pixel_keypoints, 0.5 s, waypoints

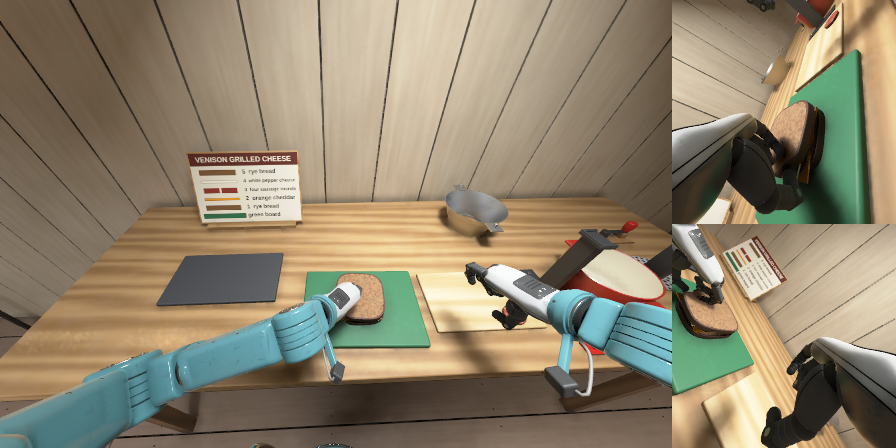R 288 147 443, 5 50 86, -38 -79 48, 34, tips 15 13 110, 15 81 111, 6 44 74. L 14 201 544, -6 49 87, -68 62 -40, 13, tips 18 -27 107, 17 -67 108, 6 -44 74. Base. Camera 553, 0 -76 -66

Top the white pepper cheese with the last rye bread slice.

R684583500652627503635592497t500501499i500500500m500500500 L500587412493614432501601427t500499500i500500500m500500499 B500500500
